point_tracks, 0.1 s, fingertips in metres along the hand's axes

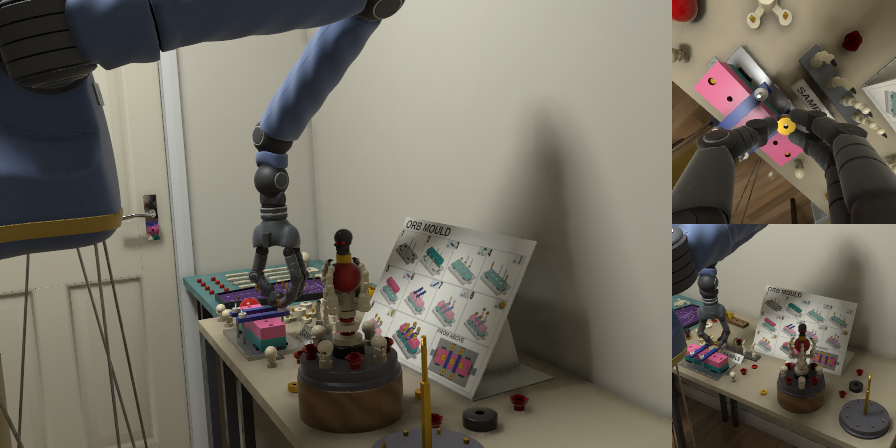R -125 164 1606, 6 99 14, 93 0 -37, 13, tips 0 -19 176, 15 16 177, -15 17 177. Base. Camera 505, -5 -99 -15
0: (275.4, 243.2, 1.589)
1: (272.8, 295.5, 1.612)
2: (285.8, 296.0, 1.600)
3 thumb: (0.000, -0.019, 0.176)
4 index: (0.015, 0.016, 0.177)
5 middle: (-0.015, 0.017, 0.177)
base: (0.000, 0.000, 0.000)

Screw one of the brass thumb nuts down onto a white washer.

0: (276.2, 243.9, 1.592)
1: (277.0, 295.8, 1.615)
2: (282.5, 297.1, 1.600)
3 thumb: (0.000, -0.008, 0.172)
4 index: (0.015, 0.008, 0.175)
5 middle: (-0.015, 0.008, 0.174)
